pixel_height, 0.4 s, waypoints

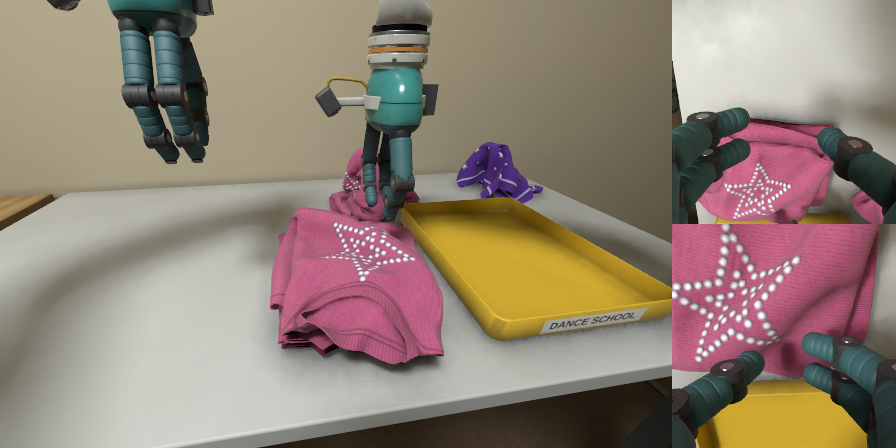R 62 145 327, 0 100 -1, -14 1 99, 25, tips 0 -22 145, 12 20 146, -12 21 147. L -146 59 289, 0 100 1, -15 -1 99, 45, tips 0 31 145, 12 -30 146, -12 -30 146. Base. Head -9 29. Camera 265, 0 48 88, 100 0 0

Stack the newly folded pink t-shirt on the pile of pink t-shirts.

R379229074500500500501t500500500i500500500m500500500 L190136206500500500501i500500500m500500500 B500500500
